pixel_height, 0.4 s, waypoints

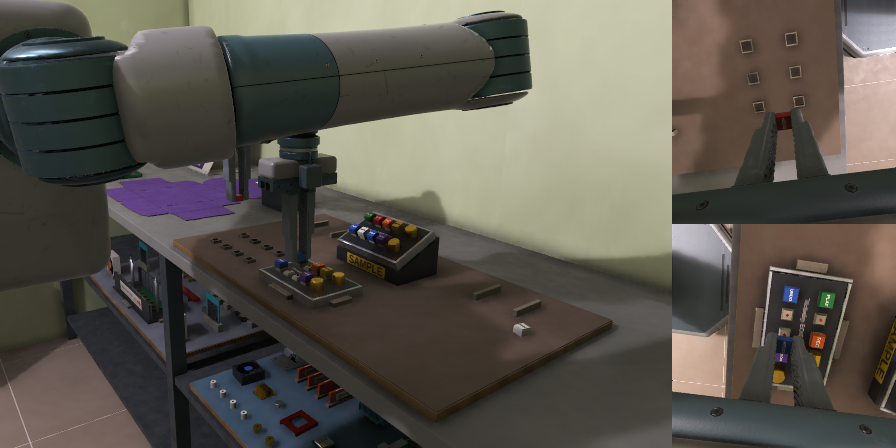R -57 313 902, 0 100 0, 79 0 61, 18. L -199 265 1120, 0 100 0, -79 0 -61, 18. Base. Camera 397, 1 28 96, 100 -3 0

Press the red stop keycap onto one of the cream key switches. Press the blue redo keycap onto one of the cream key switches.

R297265057500500500491 L237193132500500500491 B500500500
